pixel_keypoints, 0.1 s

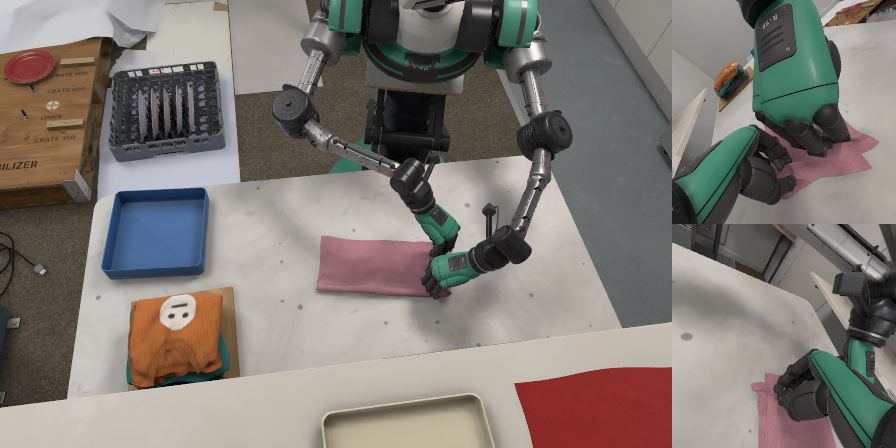R 242 43 1220, -3 54 84, 83 48 -28, 0, tips 14 46 121, 22 54 126, 4 52 125, -12 51 122, -28 53 109. L 242 134 1186, -1 53 84, 100 -1 3, 13, tips 15 -32 124, 21 -61 125, 4 -60 125, -13 -59 121, -28 -61 109. Base. Camera 1093, 2 -53 -85

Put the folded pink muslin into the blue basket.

R609484500594521501604529499t500498501i500498499m500500500r500500500l500500500 L615547501612584501595584500t500504500i500495500m500495500r500492500l501493500
